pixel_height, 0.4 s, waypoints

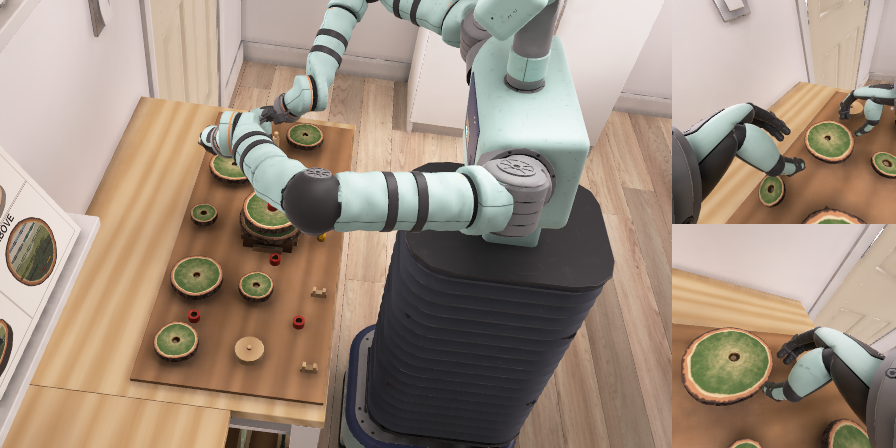R -85 1029 1220, -23 94 -25, -74 0 68, 38, tips 13 14 104, 20 64 105, 5 65 105. L -125 927 1068, 23 89 38, 87 -1 -50, 38, tips 12 -14 105, 18 -65 106, 3 -65 105. Base. Camera 1083, 7 72 69, 99 -10 0

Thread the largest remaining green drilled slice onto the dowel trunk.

R251143054500500500499t500500500i500500500m500500500 L213170059506499498499t500500500i500501500 B500500500
